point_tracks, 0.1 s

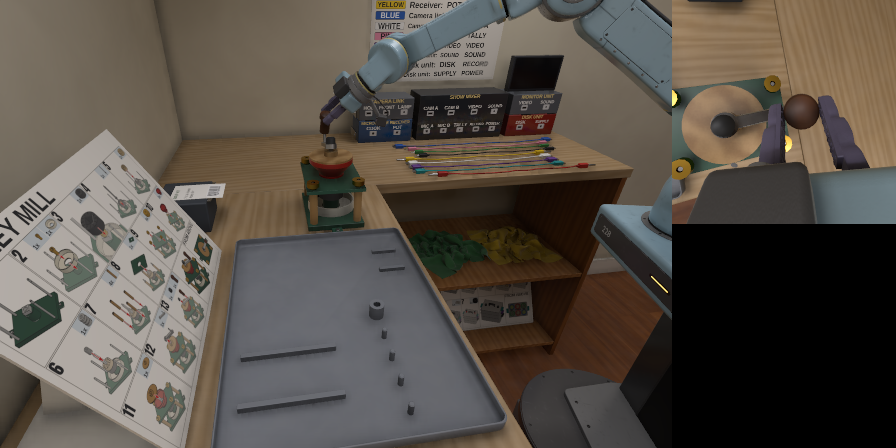R -18 -248 893, -70 51 50, -12 -78 61, 30. Camera 451, 0 -86 -50
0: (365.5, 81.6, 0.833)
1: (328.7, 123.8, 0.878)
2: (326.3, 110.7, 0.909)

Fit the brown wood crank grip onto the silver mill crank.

0: (364.6, 80.1, 0.836)
1: (328.3, 122.5, 0.879)
2: (326.0, 111.0, 0.909)
